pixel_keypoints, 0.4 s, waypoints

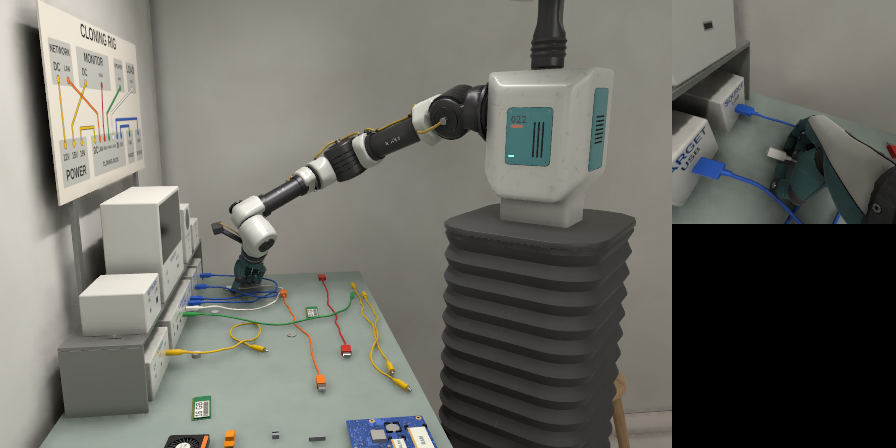R -266 176 1421, -37 91 20, 3 -21 98, 14, tips 18 27 107, 18 67 107, 6 44 74, -10 41 65, -21 39 59. Base. Camera 470, 0 -98 -21

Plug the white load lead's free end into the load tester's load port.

R412537500398601504399596498t500500500i500500500m500500500r500500500l501500499 B500500500
